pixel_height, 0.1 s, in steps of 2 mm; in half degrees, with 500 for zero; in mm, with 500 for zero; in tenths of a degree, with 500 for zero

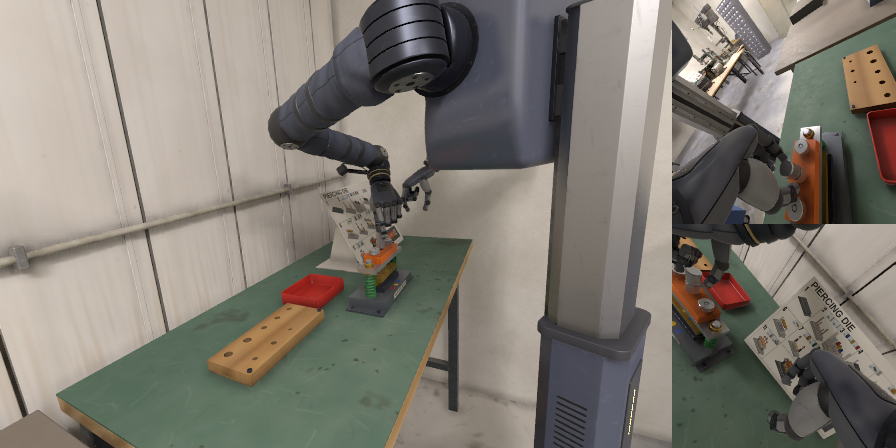R 254 193 1052, 3 100 2, -98 3 19, 25, tips 15 19 124, 15 75 125, 7 44 74, -10 41 66, -21 39 60. L 106 212 836, 0 100 0, -7 0 100, 19, tips 15 -24 124, 15 -71 125, 6 -43 73, -10 -41 64, -22 -40 58. Base. Camera 1206, -2 21 98, 100 8 0

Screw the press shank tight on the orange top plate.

R415206507500500500499t500500501i500500500m500500500r500499499l500500500 L380231497500448499501t500500500i500500500m500500501r500500502l501500502 B500500500
